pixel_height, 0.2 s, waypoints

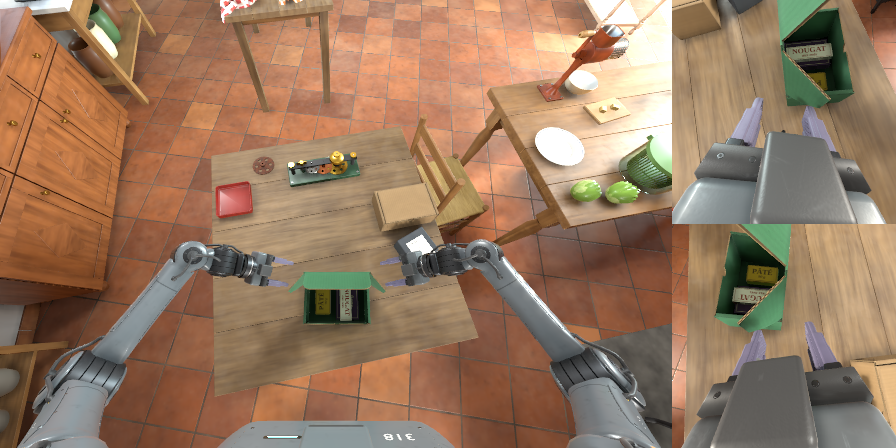R 169 803 142, -69 72 -3, -22 -17 96, 58. L -163 803 141, 69 72 -2, -20 17 -96, 58. Base. Head 0 69. Camera 986, 0 93 36, 100 0 0

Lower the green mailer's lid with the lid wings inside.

R385275182501501501500 L287274183500500500500 B500500500 E501500
